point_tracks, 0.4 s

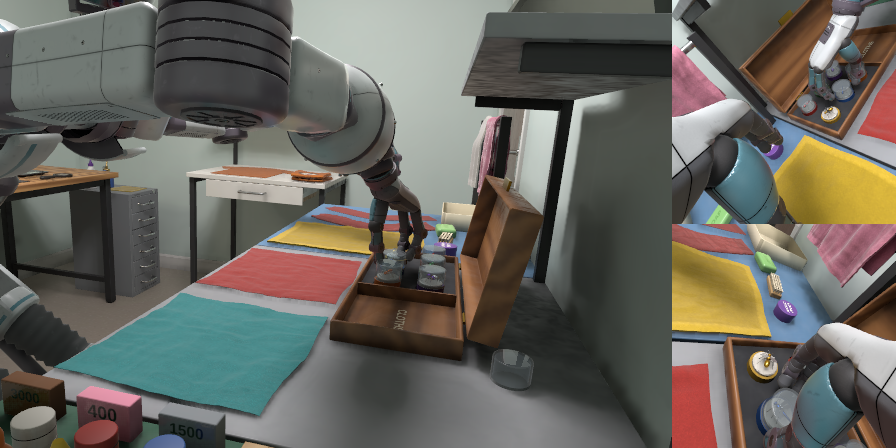R 116 58 963, -6 98 21, 77 -9 63, 53, tips 21 21 153, 30 94 155, 6 94 154. L 80 -132 1217, -5 97 22, -74 -19 65, 119, tips 22 14 152, 30 -130 154, 6 -130 154. Camera 1096, 6 -97 -22
0: (396.2, 193.6, 0.938)
1: (378.7, 253.5, 0.940)
2: (403.2, 249.0, 0.986)
3: (0.021, 0.021, 0.153)
4: (0.030, 0.094, 0.155)
5: (0.006, 0.094, 0.154)
10: (368.9, 125.3, 1.191)
11: (345.6, 169.3, 1.263)
12: (387.2, 175.5, 1.172)
13: (0.022, 0.014, 0.152)
14: (0.030, -0.130, 0.154)
15: (0.006, -0.130, 0.154)

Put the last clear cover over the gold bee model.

0: (397.2, 181.8, 0.933)
1: (379.5, 242.1, 0.935)
2: (404.2, 238.0, 0.981)
5: (0.006, 0.095, 0.154)
10: (368.8, 125.3, 1.191)
11: (345.6, 169.3, 1.263)
12: (387.2, 175.4, 1.172)
